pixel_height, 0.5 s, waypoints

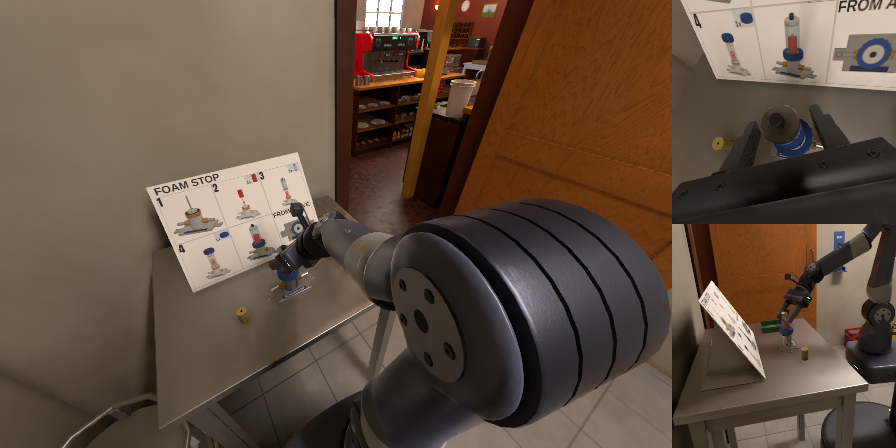R -134 460 435, -60 70 40, 55 0 83, 62. Camera 580, 0 63 78, 100 0 0

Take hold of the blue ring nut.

R284261104500439502513
